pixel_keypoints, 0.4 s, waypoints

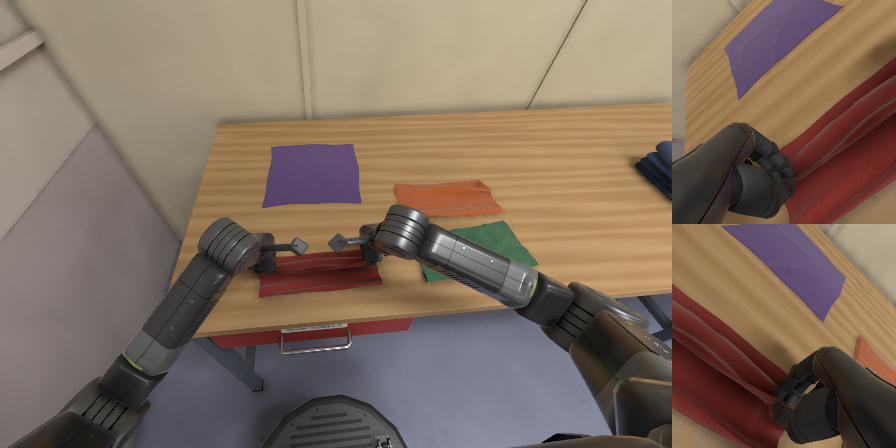R 76 88 663, 1 73 68, -16 -67 73, 0, tips 16 44 122, 21 57 125, 4 57 124, -13 54 122, -28 56 109. L -152 106 648, 0 74 68, 5 68 -73, 0, tips 15 -44 122, 20 -57 126, 4 -55 124, -13 -50 122, -27 -52 109. Base. Head -6 49. Camera 1389, 0 -64 -77

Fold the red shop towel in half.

R535500504t501511497i500490497m500496499r500499500l501498500 L423514502t502487495i500512496m500503499l500500500 B500500500
